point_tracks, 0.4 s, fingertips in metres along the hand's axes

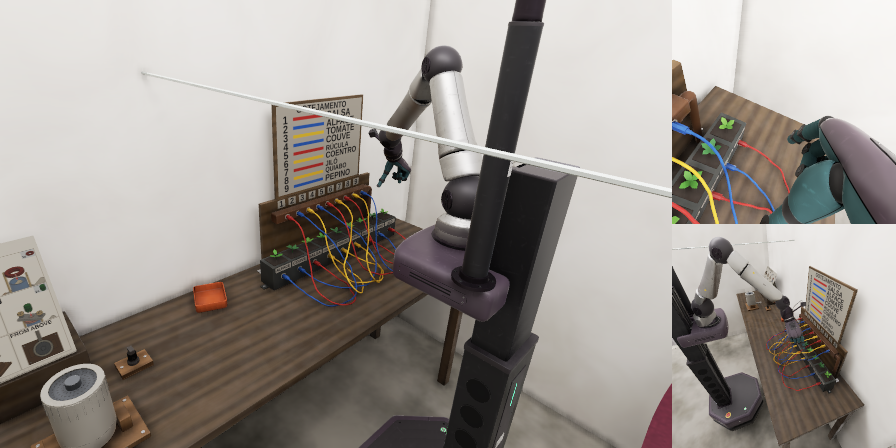R 206 -158 1548, -25 80 55, 76 -19 62, 72, tips 15 -12 123, 15 106 124, 7 43 75, -10 40 66, -22 39 59. Base. Camera 834, 3 -90 -43
0: (399.6, 153.6, 1.482)
1: (380.7, 183.1, 1.519)
2: (396.9, 180.1, 1.576)
3 thumb: (0.015, -0.012, 0.123)
4 index: (0.015, 0.106, 0.124)
5 middle: (0.007, 0.043, 0.075)
6 ring: (-0.010, 0.040, 0.066)
7 little: (-0.022, 0.039, 0.059)
base: (0.000, 0.000, 0.000)

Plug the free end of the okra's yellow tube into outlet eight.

0: (400.6, 153.3, 1.479)
1: (381.7, 182.9, 1.516)
2: (397.9, 180.0, 1.573)
3 thumb: (0.015, -0.011, 0.123)
7 little: (-0.021, 0.039, 0.059)
